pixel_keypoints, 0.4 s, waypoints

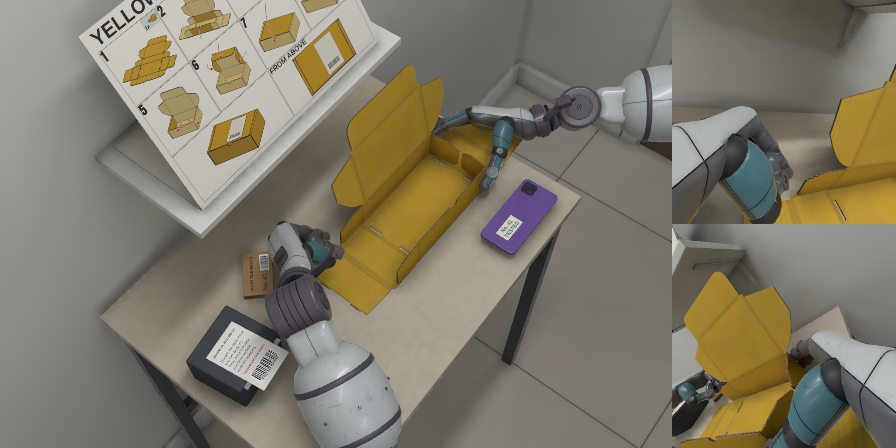R 231 -117 1590, -62 78 -7, -74 -55 38, 119, tips 22 -12 151, 30 137 149, 7 137 150. L -25 29 1512, 50 -9 86, 75 53 -39, 0, tips 29 -55 100, 26 -60 154, 8 -55 93. Base. Camera 1338, -5 -53 -85

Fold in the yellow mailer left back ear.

R655336501645436501590382500t496526503i499487504m500487502 L449535501489527501481518501t500499500i500501500m500500500 B500500500
